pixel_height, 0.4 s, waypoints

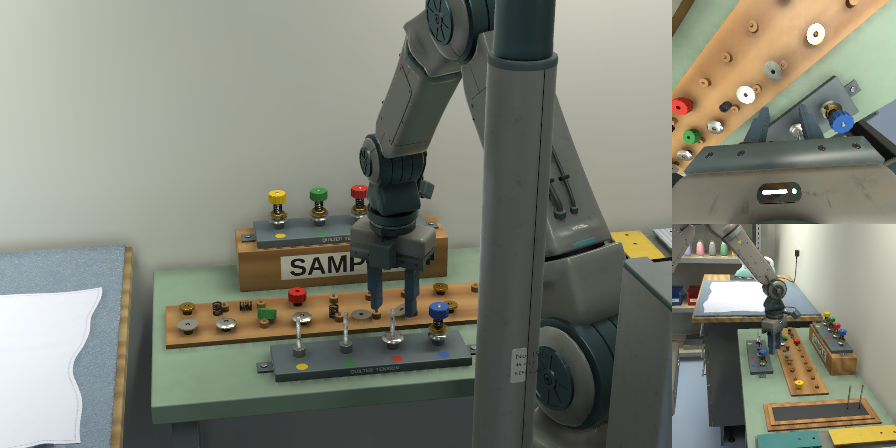R 70 736 1410, 2 100 4, 89 1 -46, 42. Base. Camera 791, -1 40 92, 100 2 0

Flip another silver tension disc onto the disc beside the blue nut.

R401289055504555500500 B500500500
